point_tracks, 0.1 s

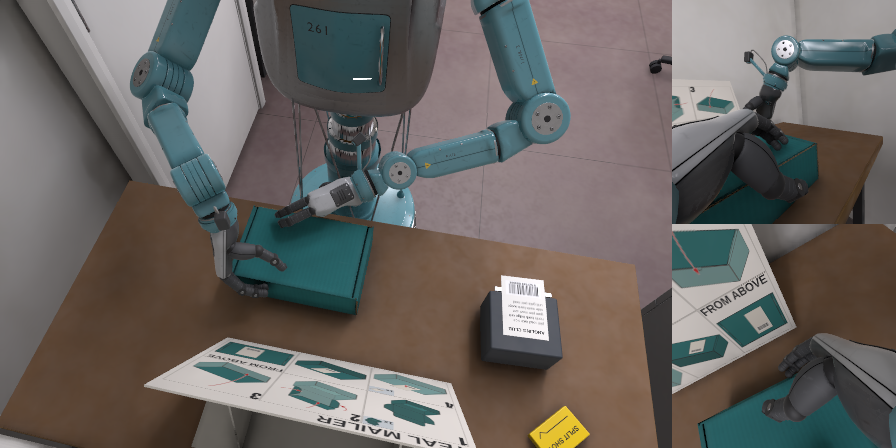R -120 99 863, 81 44 38, -57 73 38, 48, tips 15 15 124, 21 78 126, 4 78 125. L -86 -30 960, -72 23 65, 54 -41 74, 60, tips 15 -10 124, 21 -84 125, 4 -85 125. Base. Camera 878, -3 -53 -85
0: (208.5, 249.8, 0.817)
1: (278.8, 264.1, 0.850)
2: (259.4, 289.9, 0.876)
3: (0.015, 0.015, 0.124)
4: (0.021, 0.078, 0.126)
5: (0.004, 0.078, 0.125)
10: (335.3, 192.1, 0.881)
11: (304.0, 200.6, 0.989)
12: (280.1, 215.9, 0.930)
13: (0.015, -0.010, 0.124)
14: (0.021, -0.084, 0.125)
15: (0.004, -0.085, 0.125)
base: (0.000, 0.000, 0.000)

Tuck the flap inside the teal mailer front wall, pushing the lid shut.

0: (208.4, 249.9, 0.817)
1: (278.7, 264.3, 0.850)
2: (259.4, 289.9, 0.876)
3: (0.016, 0.016, 0.124)
4: (0.021, 0.079, 0.126)
10: (335.5, 193.5, 0.889)
11: (304.4, 201.8, 0.997)
12: (281.3, 216.7, 0.940)
13: (0.015, -0.009, 0.124)
14: (0.021, -0.085, 0.125)
15: (0.004, -0.080, 0.124)
